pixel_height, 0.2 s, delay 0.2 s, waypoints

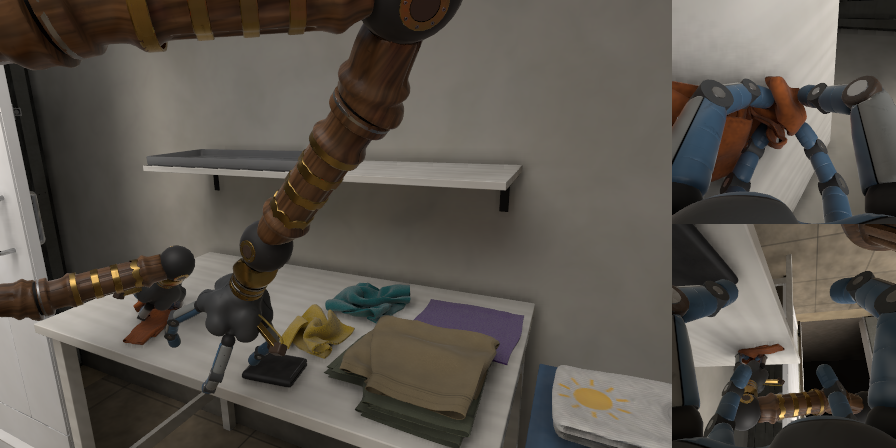R -240 435 764, -45 82 35, -89 -40 -20, 130, tips 0 -75 179, 75 0 179, 0 75 179, -75 0 179. L -537 509 1173, -54 59 60, -80 -57 -16, 45, tips 0 34 179, 29 1 178, 0 -31 178, -31 0 178. Base. Camera 545, -1 25 97, 100 3 0

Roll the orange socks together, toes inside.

R215348109500500500501t500500500i500500500m500500500r500500500 L151299038493500494514t500505500i517498501m500492501r493500501 B500500500
